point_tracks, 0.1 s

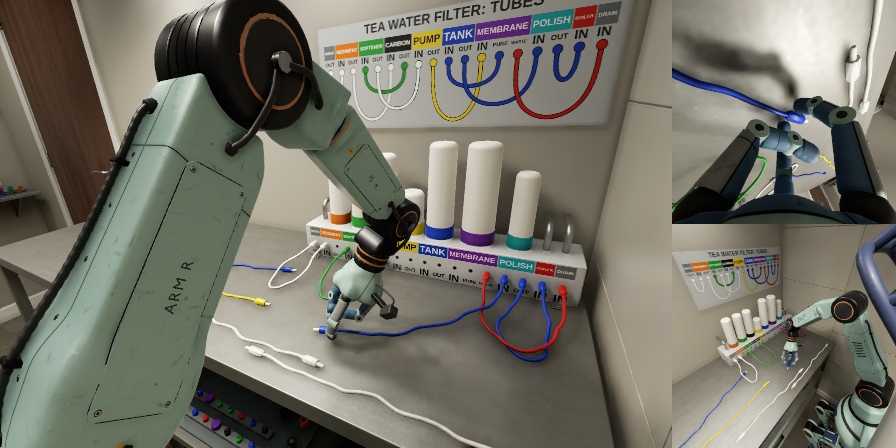R 5 203 644, -35 88 33, -94 -33 -12, 31, tips 0 29 102, 18 11 146, -18 11 147. Base. Camera 430, -6 -93 -35
0: (360.6, 276.5, 0.604)
1: (349.7, 330.8, 0.647)
2: (325.1, 323.2, 0.641)
3: (0.000, 0.029, 0.102)
4: (0.018, 0.011, 0.146)
5: (-0.018, 0.011, 0.147)
base: (0.000, 0.000, 0.000)

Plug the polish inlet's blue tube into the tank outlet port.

0: (360.6, 276.4, 0.604)
1: (349.1, 330.6, 0.647)
2: (325.7, 323.3, 0.641)
3: (0.000, 0.029, 0.103)
4: (0.014, 0.008, 0.146)
5: (-0.014, 0.008, 0.146)
